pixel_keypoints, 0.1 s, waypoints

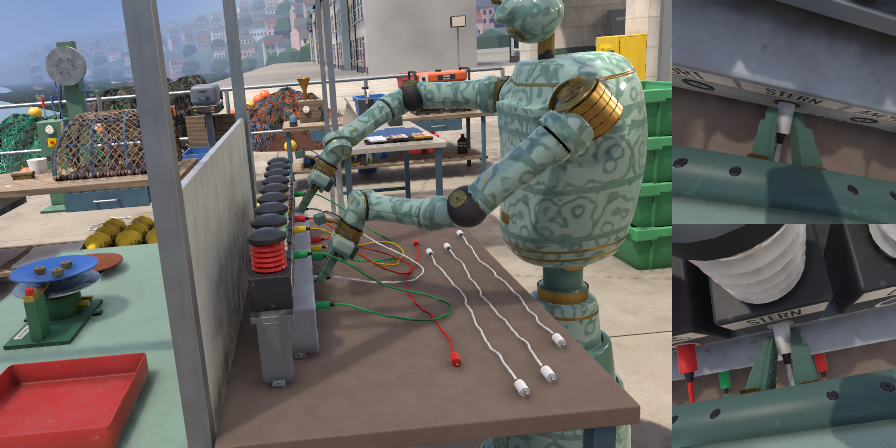R -99 -50 1928, -50 85 18, -6 -24 97, 16. L -36 132 1648, -50 85 20, -6 -26 96, 16. Base. Camera 593, -7 -96 -25

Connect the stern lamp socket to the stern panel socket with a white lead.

R488422500467475505467473496 L510518500486575495486579504 B501500500
